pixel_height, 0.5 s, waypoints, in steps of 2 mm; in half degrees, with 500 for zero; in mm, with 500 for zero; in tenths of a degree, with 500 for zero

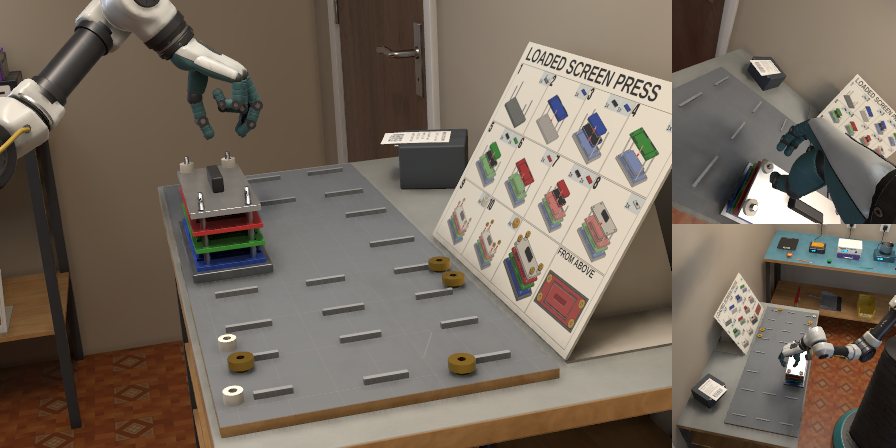R -182 304 1379, 0 100 1, 97 0 24, 31, tips 15 24 125, 24 70 126, 6 70 126, -10 40 66, -21 39 60. Base. Camera 1327, -2 32 95, 100 7 0

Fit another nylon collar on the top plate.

R225127512500500500499t500499500m500500500r500500500l500500500 B495501489
